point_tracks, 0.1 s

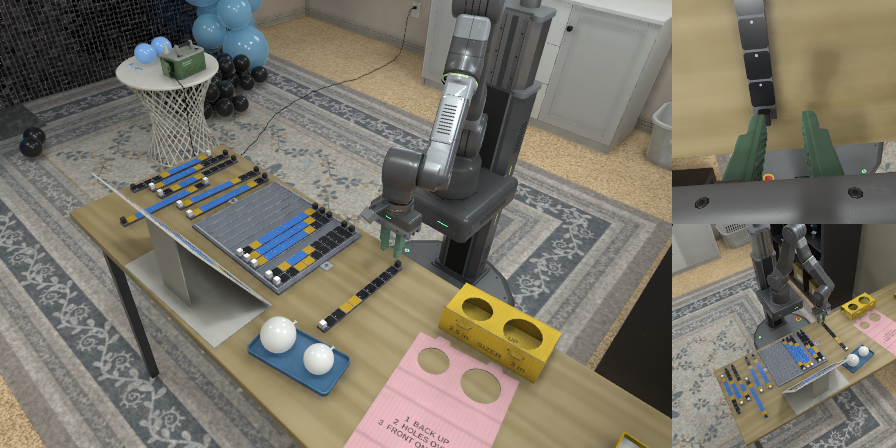R 128 57 1160, -2 77 64, -72 -46 52, 27. Base. Camera 841, 2 -77 -64
0: (395.5, 206.7, 1.082)
1: (398.2, 252.4, 1.147)
2: (382.3, 242.6, 1.172)
base: (0.000, 0.000, 0.000)

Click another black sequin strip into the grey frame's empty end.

0: (403.8, 209.0, 1.077)
1: (406.4, 254.9, 1.142)
2: (390.3, 245.1, 1.166)
